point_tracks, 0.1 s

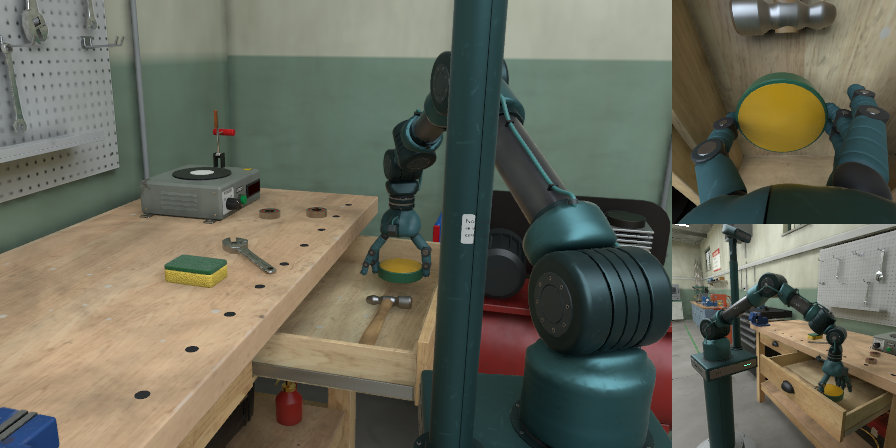R 151 103 1453, 0 96 28, -96 -8 27, 99, tips 0 -62 144, 35 78 145, 12 55 147, -12 55 147, -35 82 144. Camera 562, 1 -96 -28
0: (400.1, 217.5, 1.420)
1: (423.6, 268.6, 1.437)
2: (374.0, 263.6, 1.469)
3: (0.000, -0.062, 0.144)
4: (0.035, 0.078, 0.145)
5: (0.012, 0.055, 0.147)
6: (-0.012, 0.055, 0.147)
7: (-0.035, 0.082, 0.144)

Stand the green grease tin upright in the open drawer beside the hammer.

0: (399.7, 229.5, 1.428)
1: (419.8, 279.8, 1.447)
2: (376.7, 275.2, 1.475)
3: (0.000, -0.037, 0.145)
5: (0.012, 0.035, 0.147)
6: (-0.012, 0.035, 0.147)
7: (-0.035, 0.081, 0.144)
